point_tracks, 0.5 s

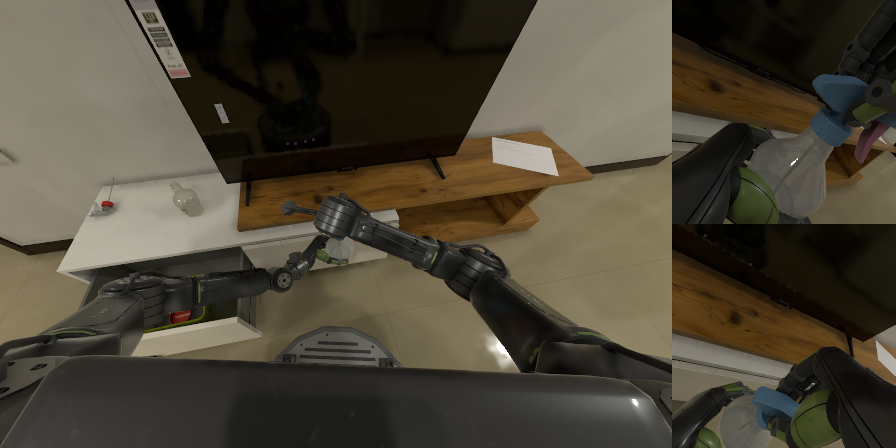R 8 11 635, 0 57 82, 23 -80 55, 16, tips 15 30 124, 21 60 126, 4 61 125, -13 60 121, -28 59 110. L 21 81 730, 94 12 33, 9 81 -57, 68, tips 16 -5 124, 21 -89 126, 4 -87 126, -13 -87 122, -27 -85 109. Base. Camera 1139, 0 -57 -82
0: (338.4, 199.0, 0.536)
1: (336.4, 232.3, 0.625)
2: (339.3, 222.0, 0.645)
3: (0.015, 0.030, 0.124)
4: (0.021, 0.060, 0.126)
5: (0.004, 0.061, 0.125)
6: (-0.013, 0.060, 0.121)
7: (-0.028, 0.059, 0.110)
10: (305.1, 244.7, 0.691)
11: (343.2, 260.7, 0.705)
12: (340.2, 236.6, 0.755)
13: (0.016, -0.005, 0.124)
14: (0.021, -0.089, 0.126)
15: (0.004, -0.087, 0.126)
16: (-0.013, -0.087, 0.122)
17: (-0.027, -0.085, 0.109)
base: (0.000, 0.000, 0.000)

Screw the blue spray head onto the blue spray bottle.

0: (338.5, 198.8, 0.536)
1: (335.1, 236.4, 0.617)
2: (340.4, 217.8, 0.652)
3: (0.015, 0.015, 0.124)
4: (0.021, 0.076, 0.125)
5: (0.004, 0.074, 0.125)
6: (-0.013, 0.075, 0.121)
7: (-0.028, 0.074, 0.110)
10: (305.2, 244.9, 0.690)
11: (343.1, 258.5, 0.709)
12: (340.5, 238.6, 0.751)
13: (0.015, -0.028, 0.123)
14: (0.021, -0.078, 0.126)
15: (0.004, -0.079, 0.125)
16: (-0.012, -0.085, 0.122)
